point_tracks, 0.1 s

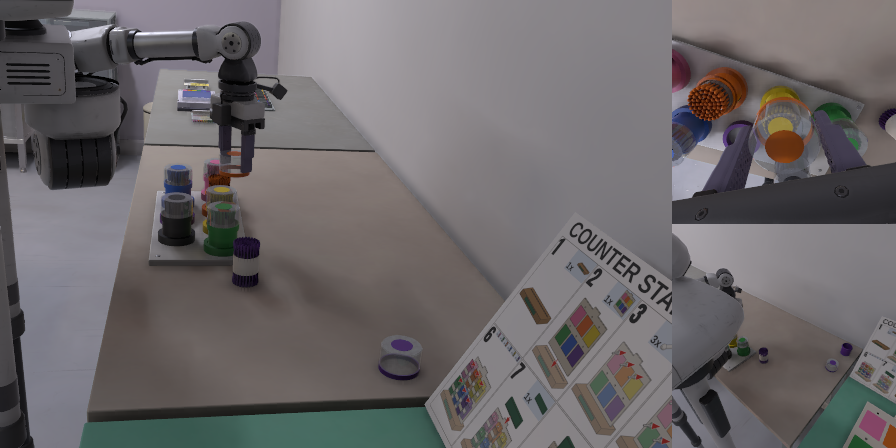R -191 -119 1358, -8 93 35, 68 31 -67, 57. Base. Camera 544, 8 -93 -36
0: (236.4, 97.7, 1.316)
1: (223.0, 155.6, 1.384)
2: (246.8, 165.7, 1.332)
base: (0.000, 0.000, 0.000)

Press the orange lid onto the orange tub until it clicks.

0: (226.4, 93.4, 1.364)
1: (214.0, 149.6, 1.432)
2: (236.5, 159.0, 1.382)
